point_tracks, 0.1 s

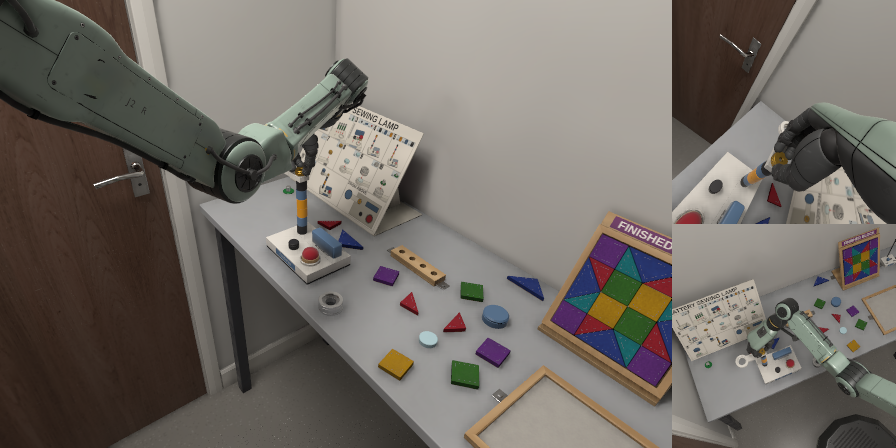R -84 -139 1091, -4 83 56, -65 -44 61, 17, tips 19 37 148, 31 74 150, 8 74 150, -14 49 75. Base. Camera 704, 2 -84 -54
0: (299.9, 117.5, 1.024)
1: (304.9, 168.2, 1.080)
2: (295.5, 162.5, 1.103)
3: (0.019, 0.037, 0.148)
4: (0.031, 0.074, 0.150)
5: (0.008, 0.074, 0.150)
6: (-0.014, 0.049, 0.075)
base: (0.000, 0.000, 0.000)

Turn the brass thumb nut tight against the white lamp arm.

0: (299.2, 117.4, 1.024)
1: (301.3, 167.2, 1.083)
2: (298.1, 163.2, 1.100)
3: (0.021, 0.054, 0.143)
4: (0.029, 0.064, 0.147)
5: (0.008, 0.064, 0.146)
6: (-0.014, 0.049, 0.072)
